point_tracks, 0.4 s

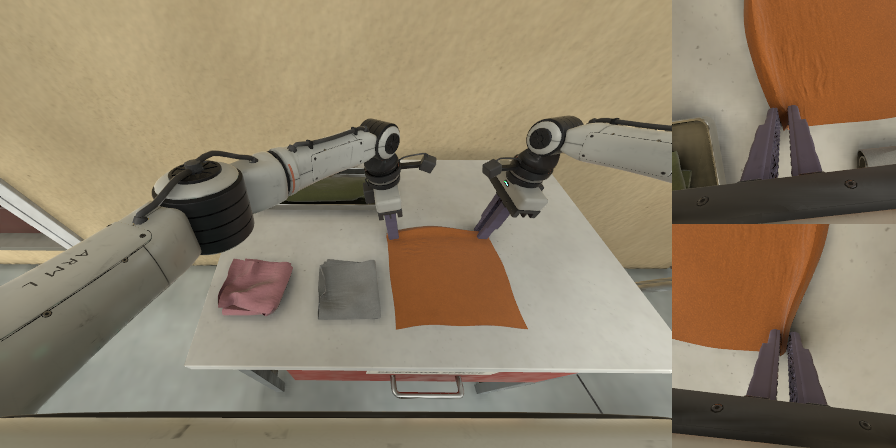R 364 18 640, -5 66 75, 1 -75 66, 10. L 140 18 637, 26 64 72, -1 75 -67, 11. Base. Head 0 52. Camera 1328, 0 -62 -79
0: (508.5, 194.3, 0.550)
1: (483.7, 234.9, 0.630)
2: (479.2, 225.4, 0.650)
10: (385.9, 195.3, 0.551)
11: (392.6, 235.2, 0.627)
12: (390.8, 225.6, 0.647)
base: (0.000, 0.000, 0.000)
head: (0.002, 0.907)

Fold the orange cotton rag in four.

0: (508.3, 195.6, 0.550)
1: (483.6, 235.8, 0.631)
2: (479.5, 227.3, 0.649)
10: (385.4, 197.0, 0.551)
11: (392.1, 236.2, 0.627)
12: (390.6, 227.5, 0.646)
head: (0.002, 0.908)
